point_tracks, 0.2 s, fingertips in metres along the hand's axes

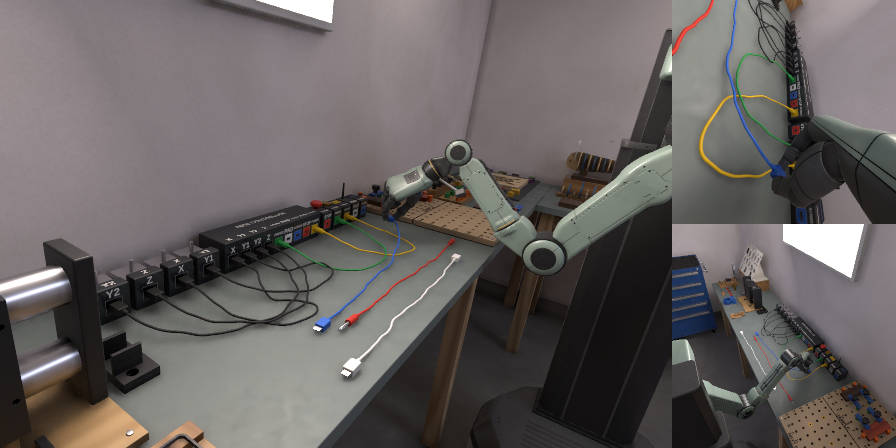R 167 -26 1211, -24 64 73, -94 3 -33, 3, tips 20 42 148, 22 74 150, 9 54 75, -13 52 67. Base. Camera 425, 9 -94 -33
0: (405.6, 185.6, 1.123)
1: (394.4, 214.1, 1.214)
2: (387.6, 214.3, 1.207)
3 thumb: (0.020, 0.042, 0.148)
4 index: (0.022, 0.074, 0.150)
5 middle: (0.009, 0.054, 0.075)
6 ring: (-0.013, 0.052, 0.067)
base: (0.000, 0.000, 0.000)

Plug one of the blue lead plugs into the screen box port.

0: (406.2, 182.8, 1.170)
1: (391.0, 210.4, 1.256)
2: (385.9, 210.9, 1.246)
3 thumb: (0.023, 0.063, 0.141)
4 index: (0.025, 0.052, 0.142)
5 middle: (0.009, 0.054, 0.076)
6 ring: (-0.013, 0.051, 0.068)
